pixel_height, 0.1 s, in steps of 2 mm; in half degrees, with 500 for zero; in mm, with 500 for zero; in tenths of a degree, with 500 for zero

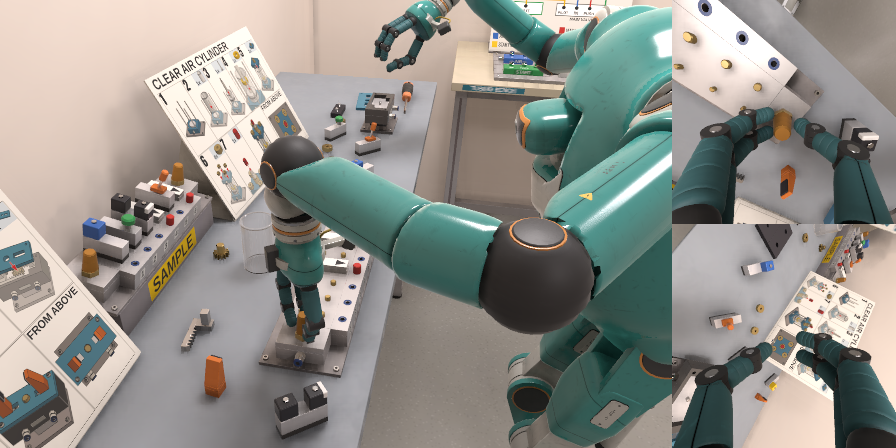R 113 364 1271, -68 65 -35, -51 -75 -41, 26, tips 0 -22 145, 12 21 147, -12 21 147. L -44 527 594, 2 100 0, 38 -1 -93, 21, tips 0 20 146, 12 -19 147, -12 -19 147. Base. Camera 1438, 0 53 85, 100 0 0

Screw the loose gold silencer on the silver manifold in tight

R387058537500500500501t500500500i500500500m500499500 L303322456500500500490t500495500i500506500m500505500 B500500500
